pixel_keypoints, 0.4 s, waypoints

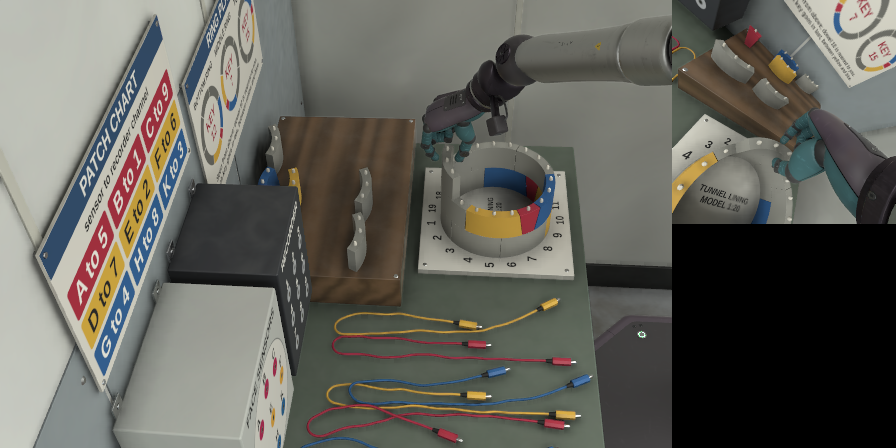R 189 -117 1471, 12 60 79, -98 -7 20, 13, tips 14 27 124, 15 67 126, 7 43 66, -10 40 59, -22 40 54. Base. Camera 1064, -7 -70 -71

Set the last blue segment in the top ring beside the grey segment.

R573295490585378488562375488t500499500i500501500m499502506r500500505l501499505 B500500500
